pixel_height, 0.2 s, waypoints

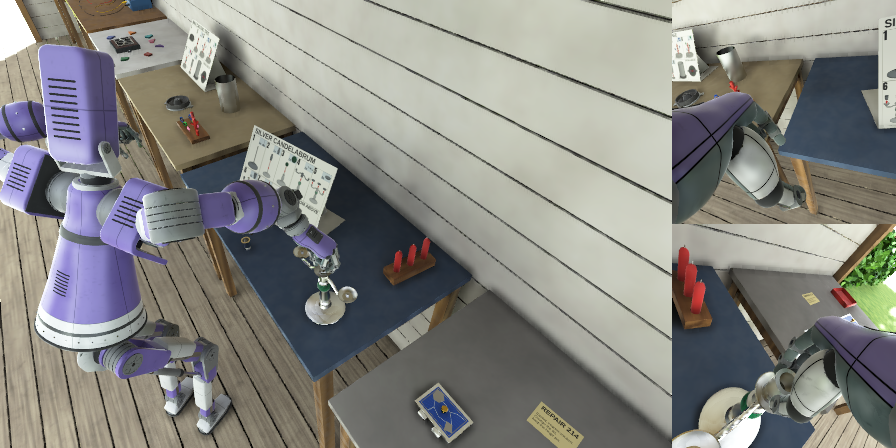R -41 825 696, 0 100 1, 91 1 -41, 22, tips 13 28 124, 24 65 125, 5 65 125, -11 43 56. L -730 782 1195, 32 94 -11, -35 1 -94, 37, tips 15 -11 124, 15 -82 125, 6 -44 74, -10 -40 66. Base. Camera 1035, -1 70 72, 100 1 0

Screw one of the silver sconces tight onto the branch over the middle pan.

R323263209499555500485t504526491i498487496m500489495r500500500 L131148252t500500500i500500500m500500500r500499499 B500500500
